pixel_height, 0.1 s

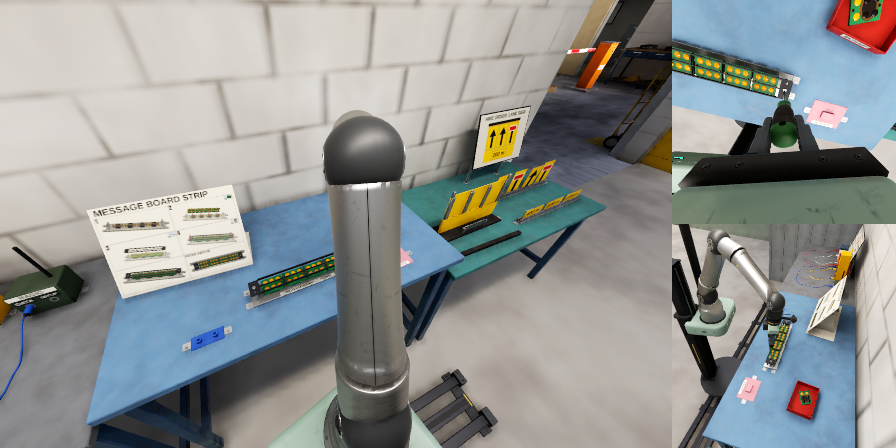R 47 487 595, 3 100 -6, 70 2 71, 31. Base. Camera 713, 0 66 75, 100 0 0

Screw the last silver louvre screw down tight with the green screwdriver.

R350215227500451500491 B500500500
